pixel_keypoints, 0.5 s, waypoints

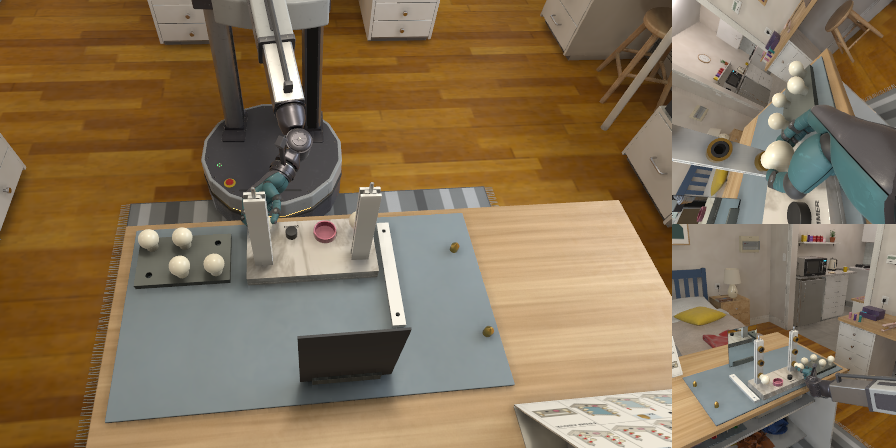R -171 -3 1060, 17 84 -52, -94 29 16, 37, tips 15 19 122, 24 70 123, 6 70 123, -8 29 64, -17 31 56. Base. Camera 973, 5 -56 -83

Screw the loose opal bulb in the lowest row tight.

R421435501433492502416500500t500499500i500501500m500501500r500501500l501500500 B500500500
